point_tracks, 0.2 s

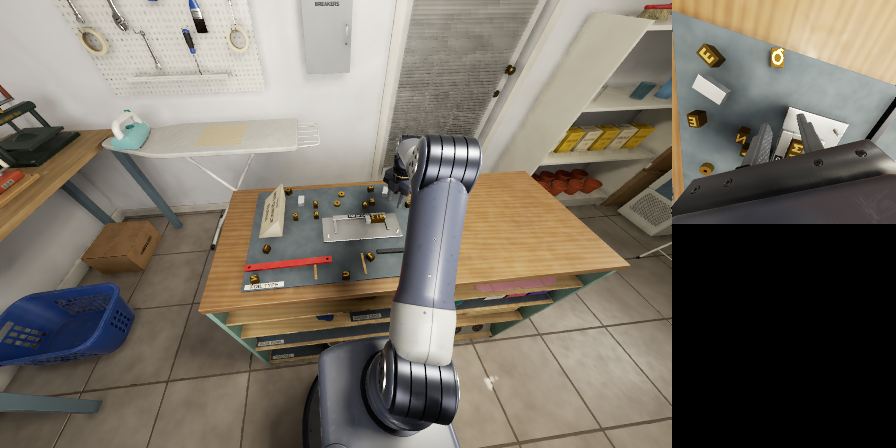R 222 -86 850, -1 66 75, 64 58 -51, 38. Base. Head -6 49. Camera 655, 0 -66 -75
0: (400.8, 174.3, 0.759)
1: (387.8, 196.4, 0.864)
2: (399.5, 204.5, 0.835)
base: (0.000, 0.000, 0.000)
head: (-0.111, 0.849)

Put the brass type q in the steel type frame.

0: (405.2, 173.2, 0.765)
1: (394.4, 194.2, 0.874)
2: (400.9, 204.2, 0.837)
